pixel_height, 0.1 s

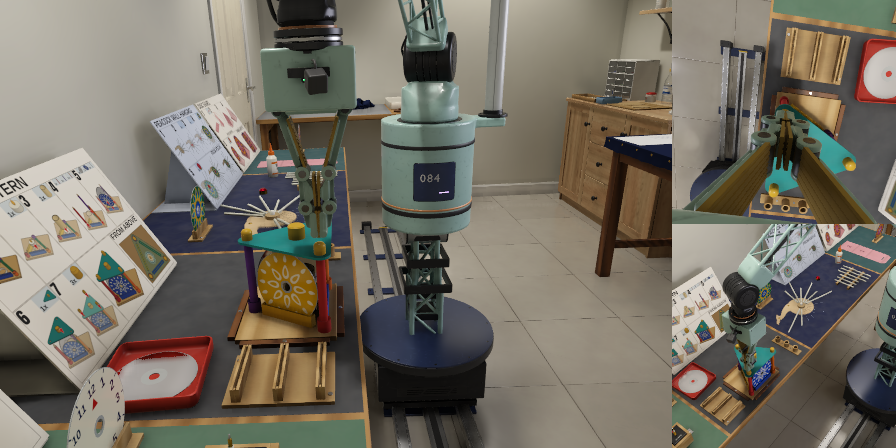R -36 237 668, 0 100 0, -100 0 0, 0. Camera 429, -2 34 94, 100 4 0

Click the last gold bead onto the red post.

R316188233500500500540
